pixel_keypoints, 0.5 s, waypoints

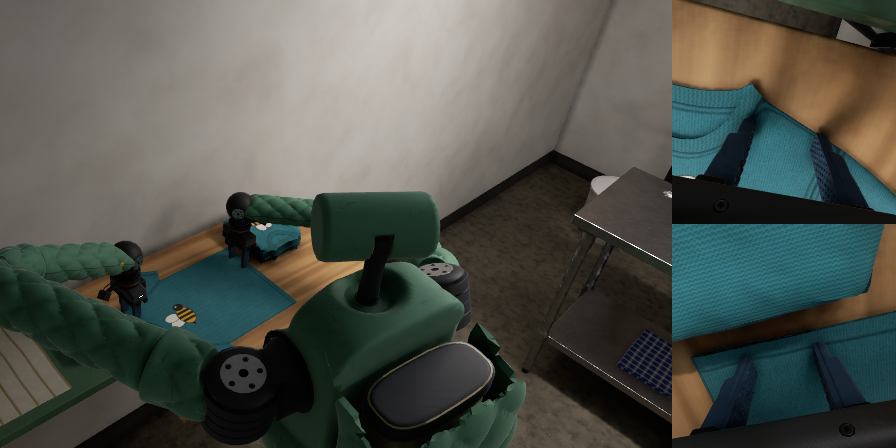R -315 113 2011, -13 80 59, 72 48 -50, 51. L -580 253 1763, -13 80 59, -72 -48 49, 51. Camera 2153, 13 -80 -59

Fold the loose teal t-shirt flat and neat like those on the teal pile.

R403507500396543499408558501 L293585500289623499301641501
